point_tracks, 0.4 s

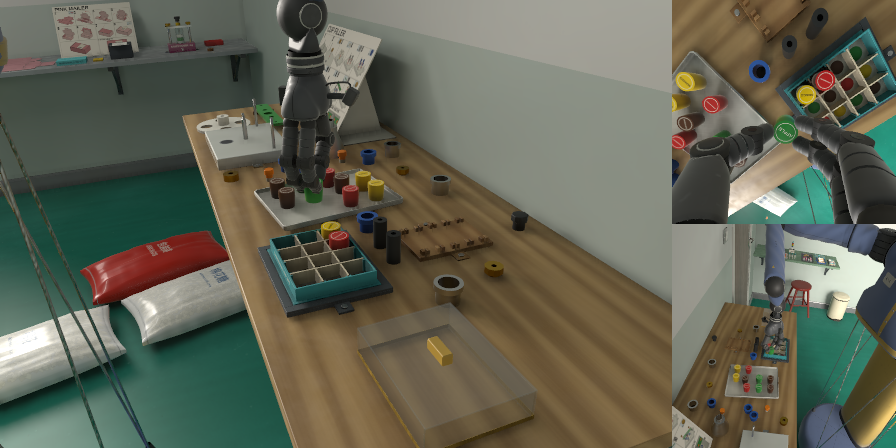R -40 -84 927, 4 89 46, -38 44 -81, 25, tips 0 -24 177, 15 23 178, -15 22 178. Camera 460, -4 -89 -45
0: (307.5, 106.6, 0.872)
1: (317.4, 170.2, 0.946)
2: (306.9, 179.6, 0.909)
3: (0.000, -0.024, 0.177)
4: (0.015, 0.023, 0.178)
5: (-0.015, 0.022, 0.178)

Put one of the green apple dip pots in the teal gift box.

0: (300.3, 133.3, 0.830)
1: (308.5, 199.4, 0.898)
2: (302.7, 207.0, 0.872)
3: (0.000, -0.020, 0.175)
4: (0.015, 0.020, 0.177)
5: (-0.015, 0.018, 0.177)
